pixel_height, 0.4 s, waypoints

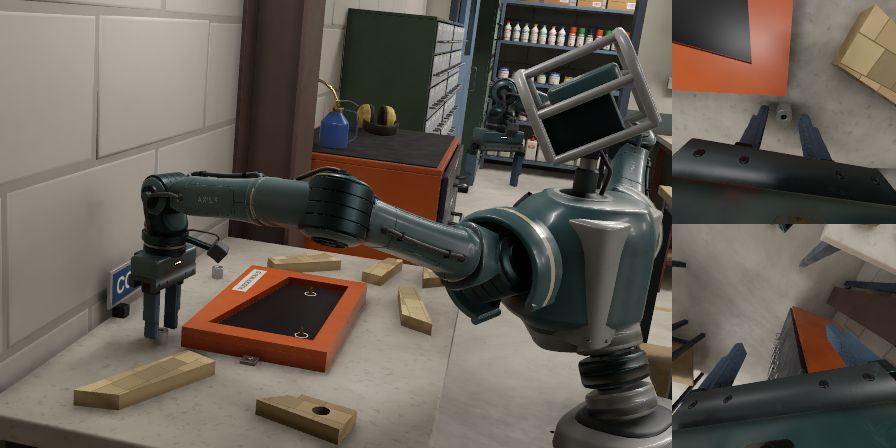R 400 326 1844, 0 100 0, -94 0 -34, 110. L -224 480 1157, 0 100 -1, -37 0 -93, 42. Base. Camera 509, 2 24 97, 100 -10 0

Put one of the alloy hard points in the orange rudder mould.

R491180183 L160326026500500500473 B500500500
